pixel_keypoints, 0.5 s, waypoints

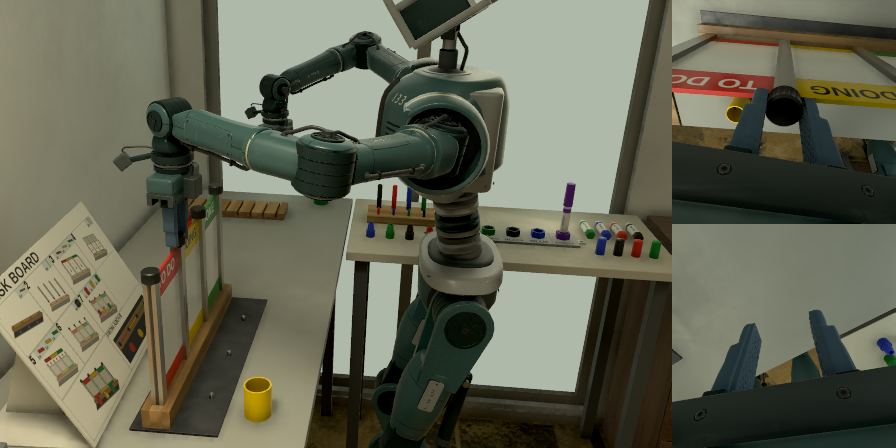R -158 -146 1812, -3 93 37, 42 -33 85, 44. L -276 21 1211, -3 93 37, 22 -35 91, 29. Base. Camera 763, 3 -93 -37

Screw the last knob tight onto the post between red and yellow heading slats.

R439347500 L338418500347516484335517517 B500500500
